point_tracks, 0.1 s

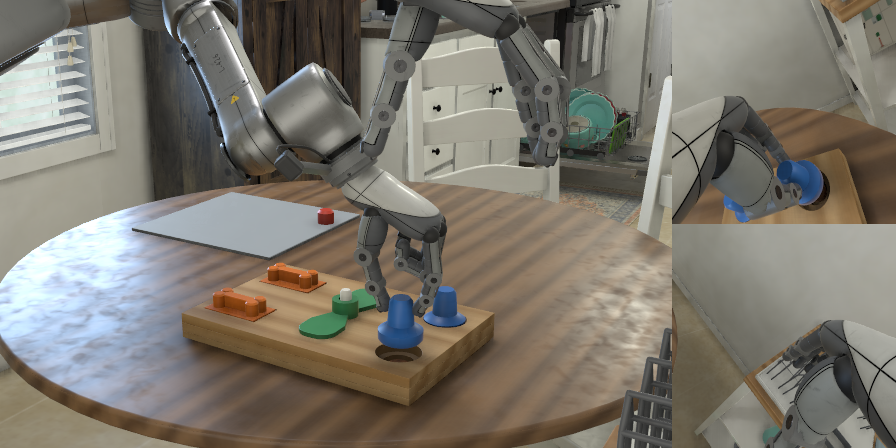R 89 -61 670, 0 95 30, 99 5 -15, 104, tips 9 -10 133, 25 112 135, 7 113 135, -11 113 131. L 72 84 994, 0 95 30, -96 -9 28, 11, tips 15 -31 134, 16 -68 135, 7 -49 67, -11 -47 60. Base. Camera 470, -1 -95 -30
0: (462.9, -31.2, 0.634)
1: (371.9, 136.3, 0.679)
2: (542.4, 141.7, 0.661)
3: (0.009, -0.010, 0.133)
4: (0.025, 0.112, 0.135)
5: (0.007, 0.113, 0.135)
6: (-0.011, 0.113, 0.131)
10: (403.6, 194.2, 0.958)
11: (387.3, 299.3, 0.998)
12: (415.6, 302.5, 0.989)
13: (0.015, -0.031, 0.134)
14: (0.016, -0.068, 0.135)
15: (0.007, -0.049, 0.067)
16: (-0.011, -0.047, 0.060)
base: (0.000, 0.000, 0.000)

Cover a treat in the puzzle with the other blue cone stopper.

0: (462.7, -31.3, 0.634)
1: (371.9, 136.2, 0.679)
2: (542.3, 141.6, 0.661)
10: (402.5, 198.2, 0.960)
11: (391.4, 303.5, 0.999)
12: (409.4, 305.5, 0.993)
13: (0.014, -0.045, 0.130)
14: (0.018, -0.056, 0.131)
